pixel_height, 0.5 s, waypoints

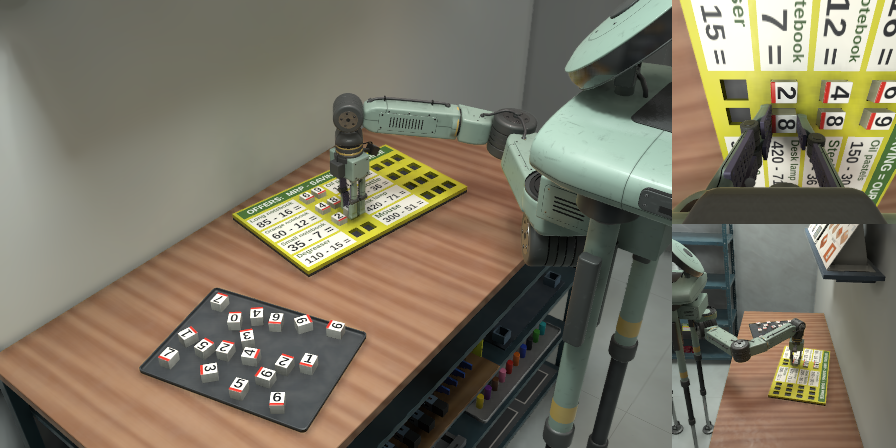R -3 978 1482, 0 100 0, -64 0 77, 30. Base. Camera 1025, -2 57 82, 100 4 0

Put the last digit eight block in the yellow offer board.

R350208039500500500494 B500500500
